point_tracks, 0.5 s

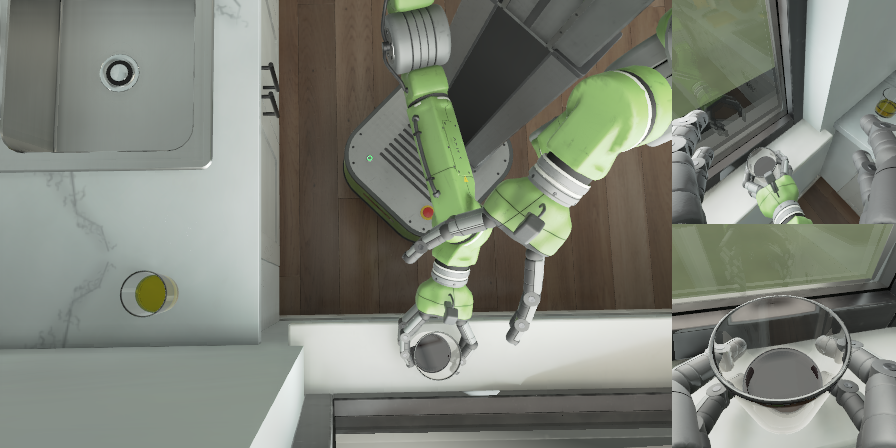R 165 233 933, -14 94 31, -99 -16 1, 60, tips 18 -41 146, 18 36 146, -18 39 146, -18 -43 146. L 156 76 642, -50 75 43, -77 -61 17, 126, tips 18 74 147, 18 -74 147, -18 -74 147, -18 74 147. Camera 1016, 1 -12 -99
0: (444.0, 294.7, 0.896)
1: (452.6, 360.2, 0.933)
2: (407.0, 352.9, 0.934)
3: (0.018, -0.041, 0.146)
4: (0.018, 0.036, 0.146)
5: (-0.018, 0.039, 0.146)
6: (-0.018, -0.043, 0.146)
10: (530.7, 210.1, 0.590)
11: (416.3, 248.8, 0.654)
12: (515.7, 325.8, 0.629)
13: (0.018, 0.074, 0.147)
14: (0.018, -0.074, 0.147)
15: (-0.018, -0.074, 0.147)
16: (-0.018, 0.074, 0.147)

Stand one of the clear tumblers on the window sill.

0: (442.7, 294.3, 0.908)
1: (447.1, 358.3, 0.945)
2: (410.3, 352.4, 0.945)
3: (0.018, -0.025, 0.144)
4: (0.018, 0.011, 0.140)
5: (-0.018, 0.012, 0.140)
6: (-0.018, -0.016, 0.141)
10: (530.9, 209.6, 0.590)
11: (416.6, 248.4, 0.654)
12: (516.0, 325.3, 0.629)
